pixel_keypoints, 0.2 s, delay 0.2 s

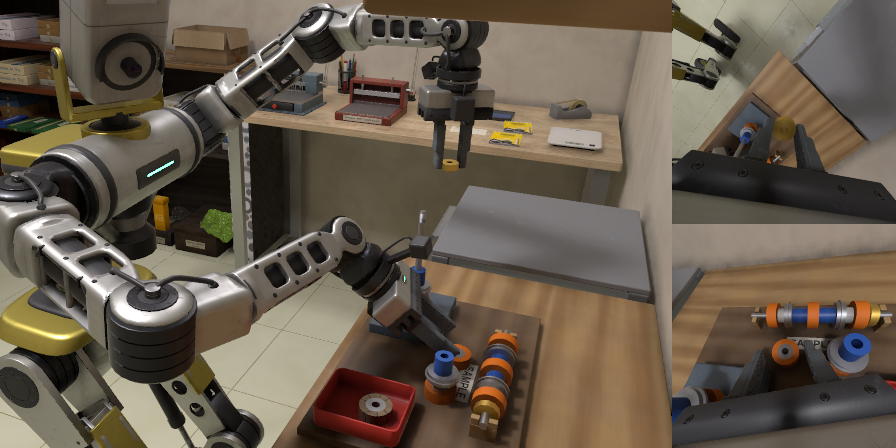R 157 159 867, 75 64 20, -10 41 -91, 54. L 189 -106 1018, -2 91 41, 99 -4 14, 29. Base. Camera 554, 2 -91 -41

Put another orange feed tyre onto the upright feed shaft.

R550591501609648501613692501 L619296500618403498606403502 B500500500
